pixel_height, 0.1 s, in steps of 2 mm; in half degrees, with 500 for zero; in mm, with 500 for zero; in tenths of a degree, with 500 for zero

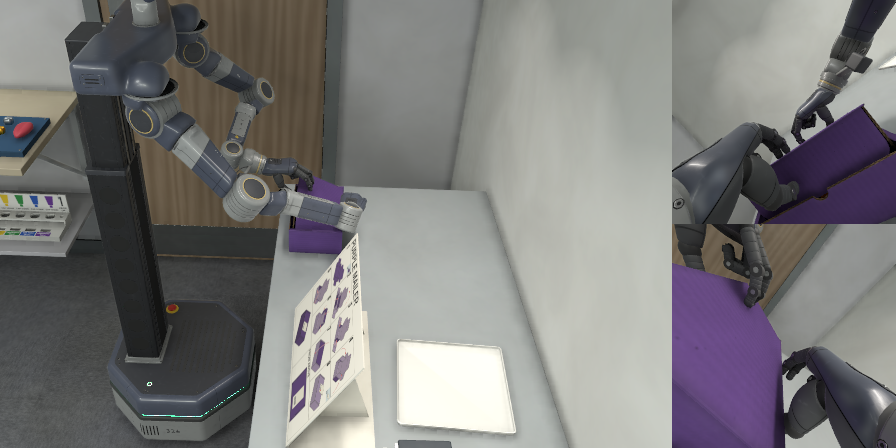R 79 1137 1565, 5 90 42, 11 -43 90, 54, tips 15 13 124, 24 81 126, 6 81 125, -10 40 67, -21 39 60. L -64 1076 1612, 57 82 0, -82 57 0, 41, tips 14 -19 124, 24 -76 125, 7 -76 125, -10 -42 60, -22 -41 54. Base. Camera 2001, 2 60 80, 100 -4 0

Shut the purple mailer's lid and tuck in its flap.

R346216432500500500501t500500501i500500500r500500500l500500501 L300190460500500501499t500500499i500499500m500499500r500501501l500500501 B500500500
